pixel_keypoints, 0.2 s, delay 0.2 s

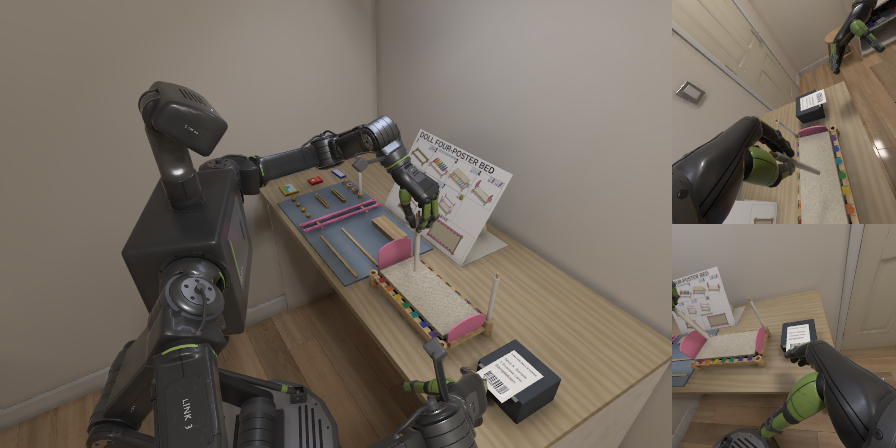R 180 277 736, -28 17 95, 95 -7 29, 96, tips 15 -12 123, 21 106 124, 4 106 125, -13 107 122, -28 104 102. L 187 1 953, 10 83 55, -77 -28 58, 4, tips 15 -37 125, 24 -55 125, 6 -57 126, -10 -40 63, -21 -39 57. Base. Camera 839, -7 -82 -57

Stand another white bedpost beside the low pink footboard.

R640753500 L598473416593543421599547422t500495499i500501499m500503499r500500501l501500501 B500500500
